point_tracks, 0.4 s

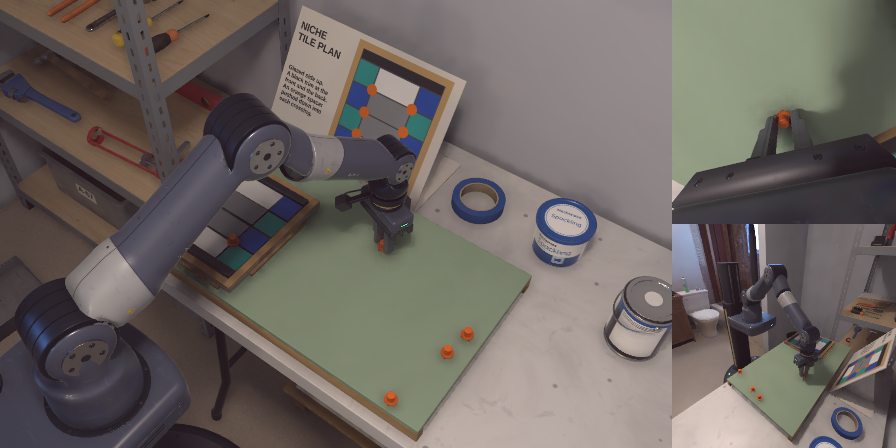R 93 35 1438, 0 65 76, -52 -65 56, 22. Base. Camera 1917, 0 -65 -76
0: (386.1, 199.4, 1.347)
1: (388.8, 248.1, 1.426)
2: (376.9, 234.0, 1.449)
base: (0.000, 0.000, 0.000)

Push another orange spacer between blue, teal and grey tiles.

0: (386.5, 199.9, 1.347)
1: (387.1, 246.1, 1.430)
2: (379.2, 236.7, 1.445)
